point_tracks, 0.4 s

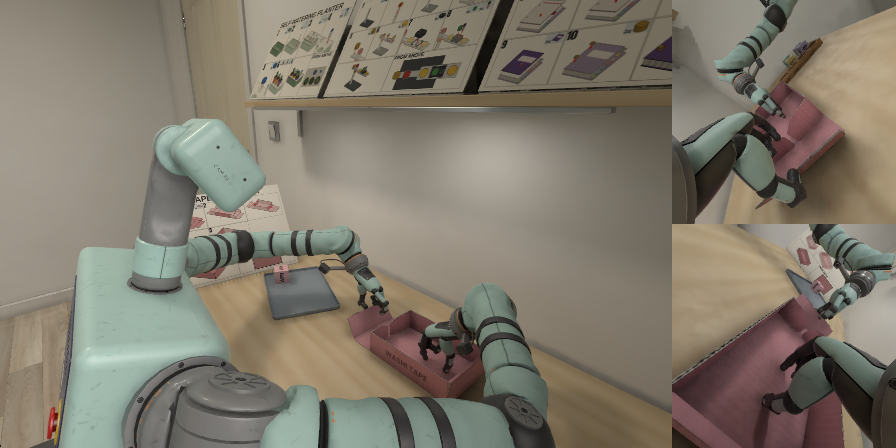R 216 300 784, 2 94 33, -64 -24 73, 25, tips 13 14 104, 13 65 105, 5 37 63. L 96 225 915, 15 97 17, -62 -4 78, 29, tips 13 -11 90, 13 -70 91, 5 -37 62. Base. Camera 1314, -2 -95 -32
0: (438.3, 313.2, 0.744)
1: (443.0, 366.2, 0.767)
2: (425.8, 355.6, 0.800)
3: (0.013, 0.014, 0.104)
4: (0.013, 0.065, 0.105)
5: (0.005, 0.037, 0.063)
10: (366.3, 266.6, 0.895)
11: (366.0, 309.5, 0.934)
12: (379.6, 314.0, 0.896)
13: (0.013, -0.011, 0.090)
14: (0.013, -0.070, 0.091)
15: (0.005, -0.037, 0.062)
base: (0.000, 0.000, 0.000)

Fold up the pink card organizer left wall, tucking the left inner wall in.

0: (438.4, 318.5, 0.749)
1: (444.8, 372.4, 0.768)
2: (424.6, 359.8, 0.806)
3: (0.014, 0.012, 0.105)
4: (0.011, 0.077, 0.105)
10: (367.9, 261.3, 0.889)
11: (367.0, 304.4, 0.929)
12: (380.1, 308.9, 0.893)
13: (0.012, -0.013, 0.089)
base: (0.000, 0.000, -0.001)
